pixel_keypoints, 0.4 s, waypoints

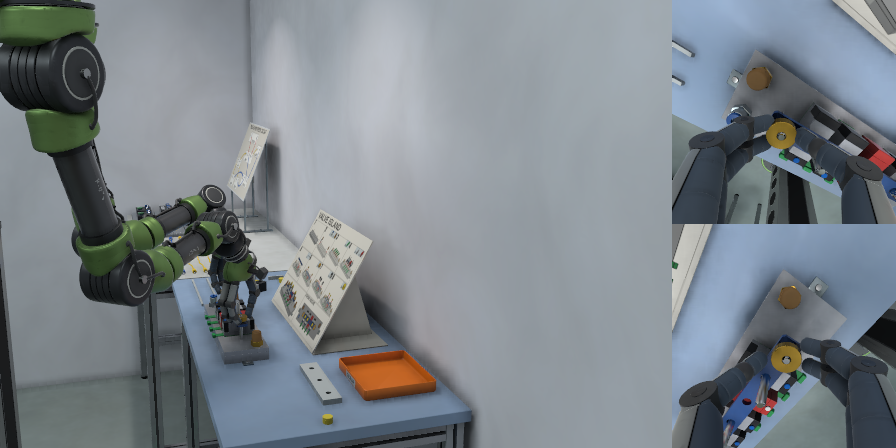R -224 214 1708, 0 98 20, -54 17 -82, 33, tips 0 -26 146, 12 25 146, -12 25 147. L -289 172 1909, 0 98 20, 70 15 -70, 19, tips 0 18 144, 12 -18 146, -12 -19 146. Base. Camera 1453, 0 -98 -21

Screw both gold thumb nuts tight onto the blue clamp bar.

R404561500410631496399637503t500506500i500493500m500492500 L389530500398597503383593499t500503500i500498500m500497500 B500500500
